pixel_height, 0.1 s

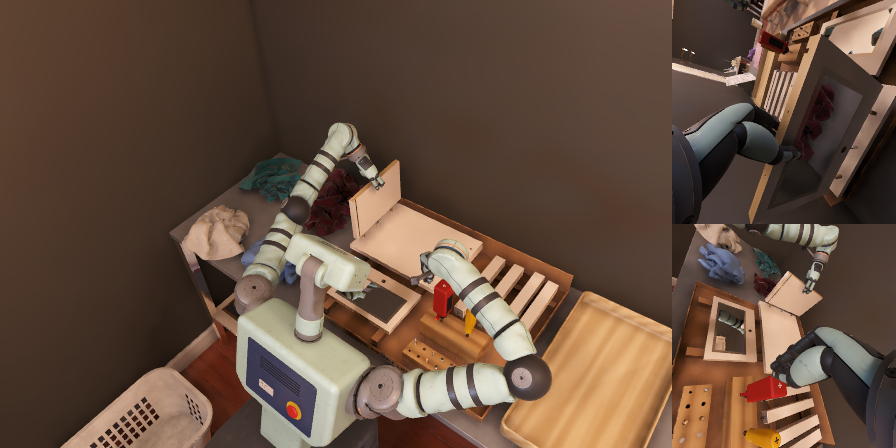R 138 1065 886, -1 100 0, -16 0 99, 0, tips 11 36 103, 19 41 105, 3 43 105. L 25 1120 1347, 26 94 23, -59 -3 81, 10, tips 15 -27 106, 18 -52 106, 2 -48 104. Base. Camera 1373, -6 69 72, 100 9 0

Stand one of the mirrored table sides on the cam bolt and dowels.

R427278309500500500500t501503499i500499499m500500500 L374183254500500500490t498480493i500505499m502514492 B500500500
